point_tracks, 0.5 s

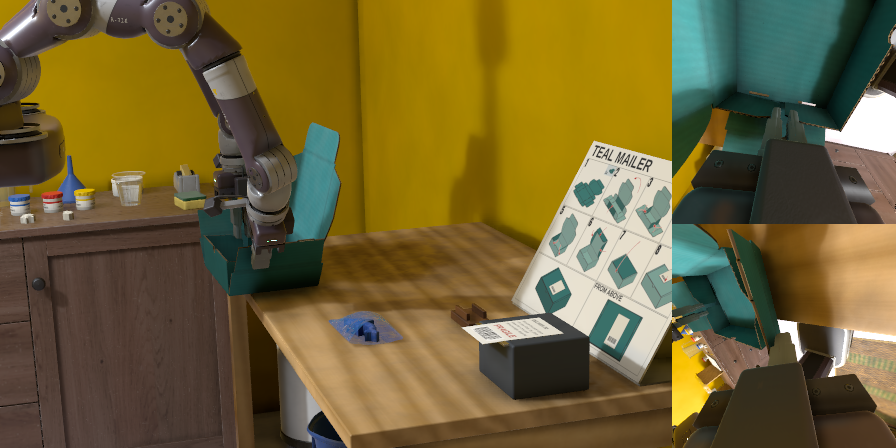R -129 62 1917, -13 66 74, 24 74 -62, 0. L -185 14 2226, 5 97 22, -95 11 -29, 11. Base. Camera 1322, -4 -98 -21
0: (265.3, 212.4, 1.829)
1: (258.2, 254.9, 1.924)
2: (260.6, 263.8, 1.911)
10: (237.9, 170.6, 2.200)
11: (234.3, 231.0, 2.222)
12: (249.5, 229.2, 2.231)
base: (0.000, 0.000, 0.000)

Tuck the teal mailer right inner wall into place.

0: (256.3, 184.1, 1.891)
1: (251.8, 234.3, 1.975)
2: (254.3, 241.8, 1.960)
10: (238.0, 175.3, 2.202)
11: (232.8, 235.7, 2.223)
12: (250.8, 233.7, 2.234)
